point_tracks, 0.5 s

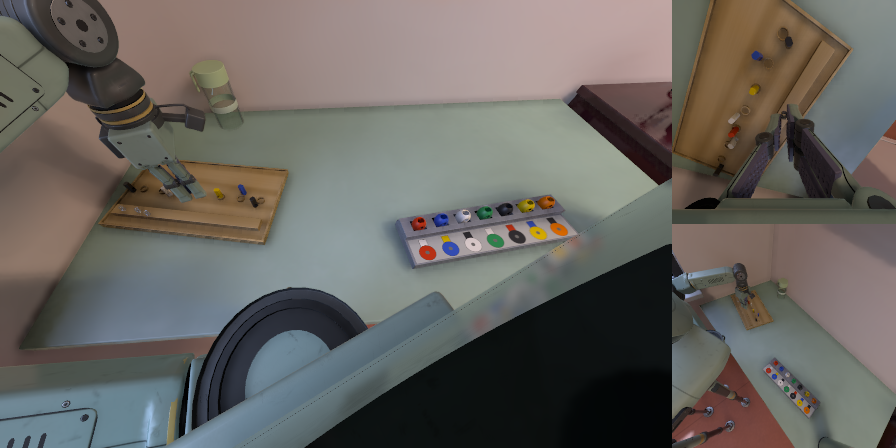R -278 -67 426, -1 54 84, 39 78 -49, 7. Base. Head -27 57. Camera 428, 0 -54 -84
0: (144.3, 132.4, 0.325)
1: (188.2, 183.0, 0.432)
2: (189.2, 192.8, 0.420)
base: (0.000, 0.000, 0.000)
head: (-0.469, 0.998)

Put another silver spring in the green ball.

0: (231.3, 134.3, 0.325)
1: (254.5, 184.8, 0.432)
2: (256.7, 194.0, 0.420)
